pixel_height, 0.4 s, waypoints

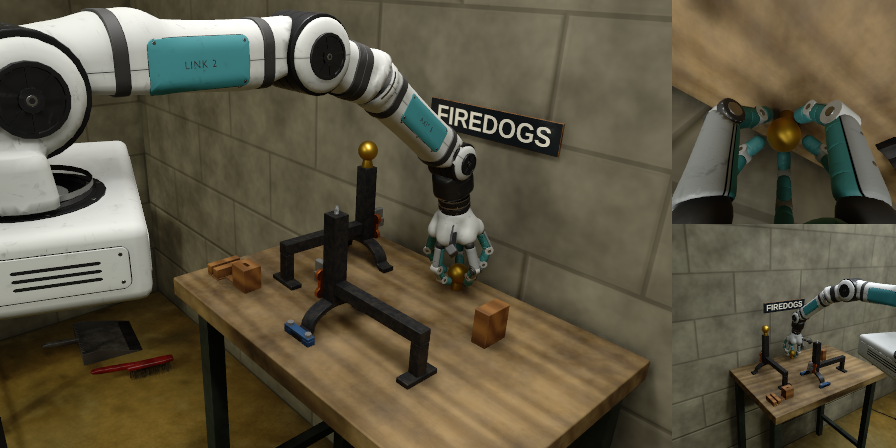R 262 541 1074, 18 97 16, -38 -8 92, 50, tips 0 -34 146, 31 -10 146, 19 26 146, -19 26 146, -32 -10 145. Base. Camera 582, 1 38 92, 100 -3 0

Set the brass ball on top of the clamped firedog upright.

R457270042500500500494t500505500i498501501m499499501r502497501l504501501 B500500500
